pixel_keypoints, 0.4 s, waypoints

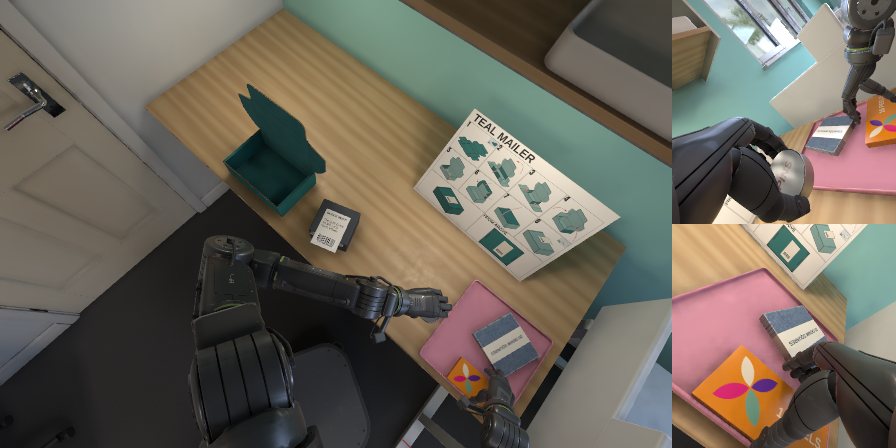R 369 416 809, -7 40 91, 68 -65 34, 78, tips 12 -6 105, 18 85 106, 3 85 105, -10 85 103, -23 85 87. L 224 211 757, 40 33 85, -91 10 39, 48, tips 12 -10 104, 18 -70 105, 4 -71 105, -11 -64 102, -23 -66 92. Base. Camera 1736, 1 -34 -94

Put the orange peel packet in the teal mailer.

R663744527630761525648718521t500500500i500500500m500500500r500500500l500500500 L583622500581630496604630504t501473494i499515498m500511498r501501501l500500500 B500500500
